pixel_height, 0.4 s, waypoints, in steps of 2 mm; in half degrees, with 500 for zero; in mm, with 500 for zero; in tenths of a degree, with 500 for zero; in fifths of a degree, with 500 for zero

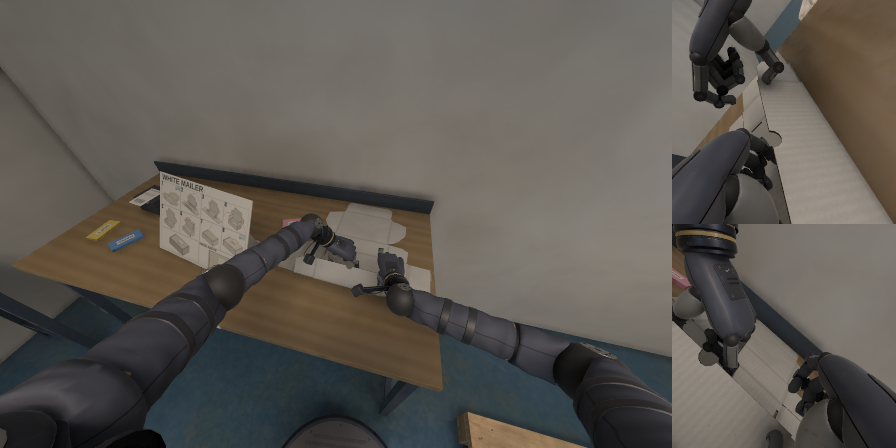R 147 619 437, 2 91 41, 4 -41 91, 28, tips 20 18 106, 16 77 107, 6 44 74, -10 40 66, -22 39 60. L 30 665 494, 3 98 18, -98 -1 21, 54, tips 14 1 124, 12 -93 125, 6 -44 74, -9 -40 66, -21 -39 59. Base. Head 6 43. Camera 1481, 0 68 73, 100 0 0

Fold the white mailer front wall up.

R379269430500500500499t496499499m500500499r500500500l500499500 L342267398499501506499t501499500i506500501m500500499r500500500l500500500 B500500500
